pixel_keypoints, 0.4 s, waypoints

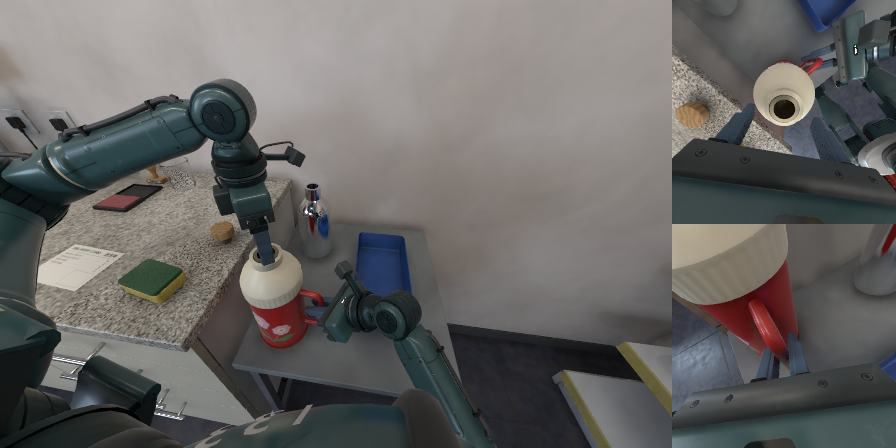R -48 186 503, -70 20 68, 51 -52 68, 13. L -131 30 395, 0 79 62, 44 55 -71, 78. Base. Head 18 38. Camera 555, 0 -79 -62

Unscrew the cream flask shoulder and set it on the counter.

R518627501475626509480616492 L415462566436570564425522546 B500500500
